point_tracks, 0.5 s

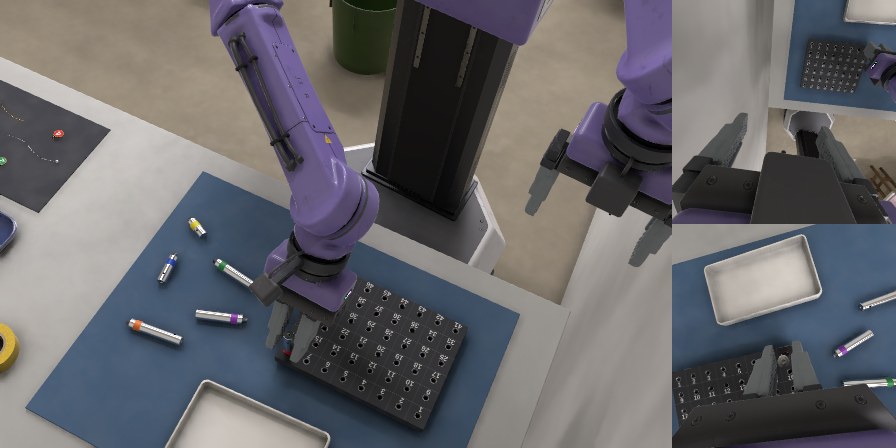R -57 141 927, -27 79 56, -87 -45 22, 23. L 237 -1 723, -6 54 84, -86 -46 23, 94. Camera 912, 6 -54 -84
0: (312.3, 265.1, 0.860)
1: (302.7, 349.3, 0.922)
2: (272.1, 332.1, 0.932)
10: (637.9, 141.5, 0.622)
11: (532.2, 194.5, 0.736)
12: (646.0, 250.1, 0.709)

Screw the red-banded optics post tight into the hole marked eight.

0: (265.1, 264.5, 0.856)
1: (303.2, 331.9, 0.934)
2: (272.5, 349.1, 0.919)
10: (636.4, 140.8, 0.622)
11: (531.1, 194.1, 0.736)
12: (645.0, 249.6, 0.709)
